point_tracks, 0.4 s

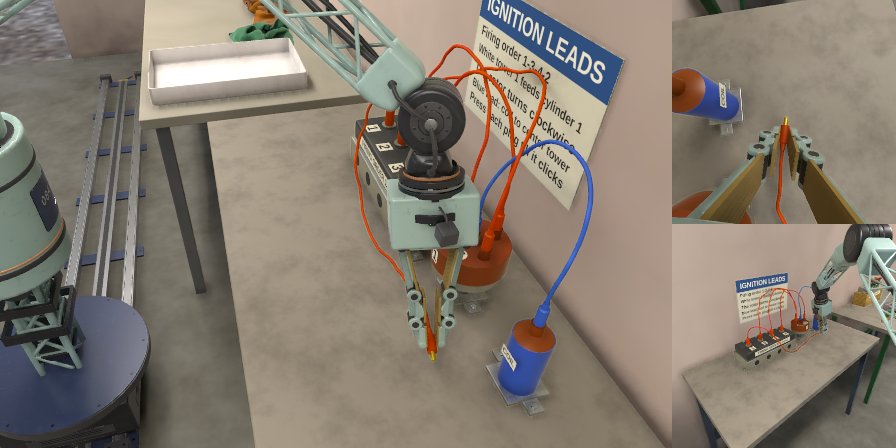R 148 165 818, 7 91 41, -100 5 6, 14. Camera 712, 0 -77 -64
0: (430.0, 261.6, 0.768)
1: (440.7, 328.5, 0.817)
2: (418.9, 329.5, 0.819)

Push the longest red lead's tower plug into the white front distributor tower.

0: (427.1, 253.1, 0.725)
1: (438.2, 310.7, 0.797)
2: (424.8, 310.2, 0.802)
